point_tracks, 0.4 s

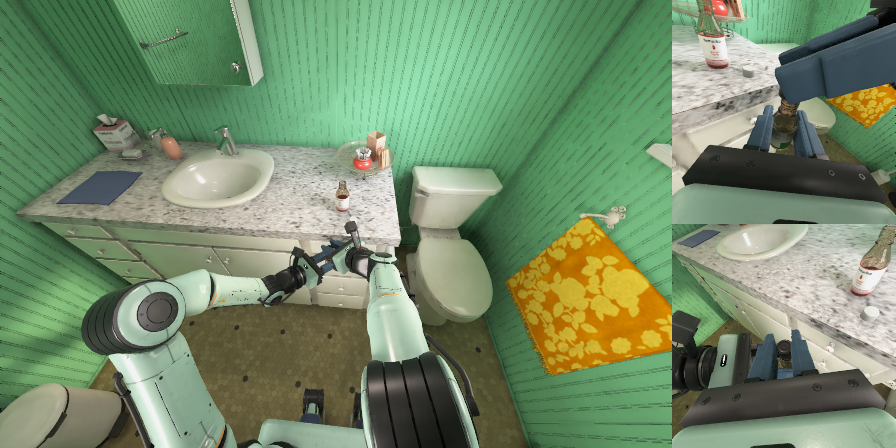R -20 70 684, -55 -15 82, 76 -48 43, 22. L -14 112 736, 74 -30 61, 65 57 -50, 31. Camera 672, 0 -66 -75
0: (352.9, 256.5, 0.586)
1: (323.1, 249.7, 0.675)
2: (333.9, 242.4, 0.693)
10: (300.4, 272.9, 0.663)
11: (335.7, 262.3, 0.723)
12: (325.8, 252.2, 0.749)

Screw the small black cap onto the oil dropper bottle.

0: (352.9, 256.0, 0.583)
1: (326.0, 247.5, 0.677)
2: (331.1, 244.0, 0.686)
10: (300.2, 272.8, 0.662)
11: (332.5, 259.0, 0.730)
12: (328.6, 255.0, 0.740)
